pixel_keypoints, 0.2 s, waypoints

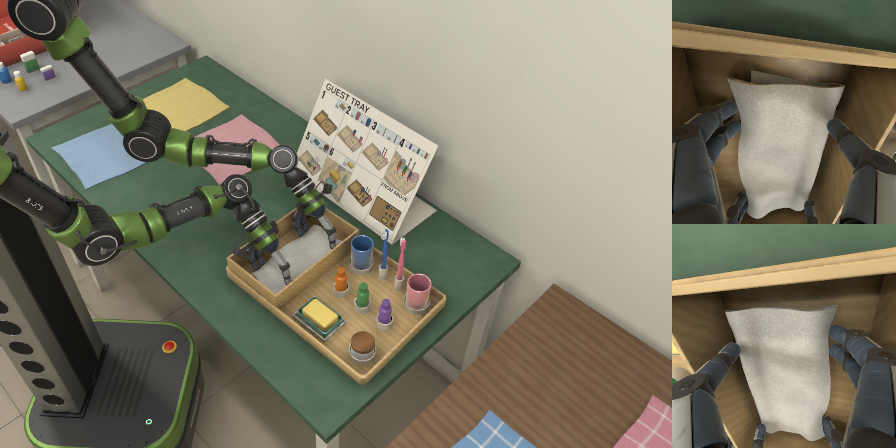R -163 121 1651, 15 78 60, -71 -34 62, 98, tips 0 -58 146, 12 56 146, -12 58 146. L -50 34 1736, 15 78 61, 71 34 -61, 98, tips 0 58 145, 12 -59 146, -12 -56 147. Base. Camera 1312, 0 -69 -72

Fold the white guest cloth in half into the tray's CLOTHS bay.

R426513498451580498421554498t500500500i500500500m500500500 L473461498497527496465503499t500500500i500500500m500500500 B500500500
